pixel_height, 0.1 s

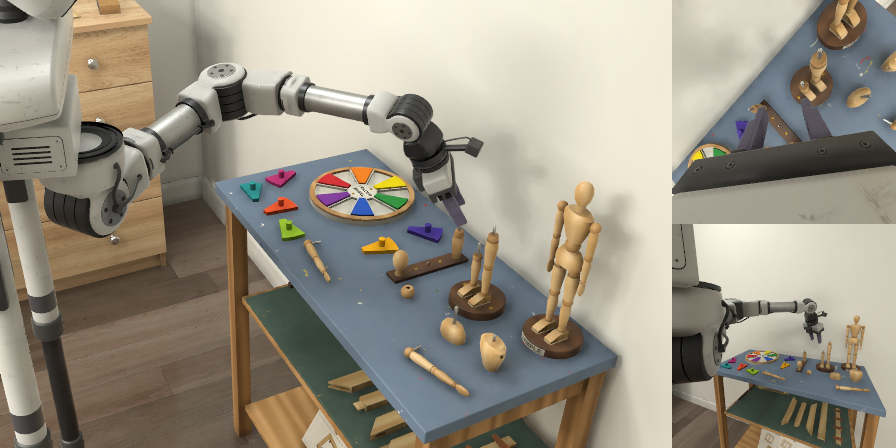R 259 808 1351, 49 87 10, -5 14 -99, 47. Base. Camera 993, 2 53 85, 100 -4 0

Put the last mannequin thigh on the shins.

R453206170497519503500
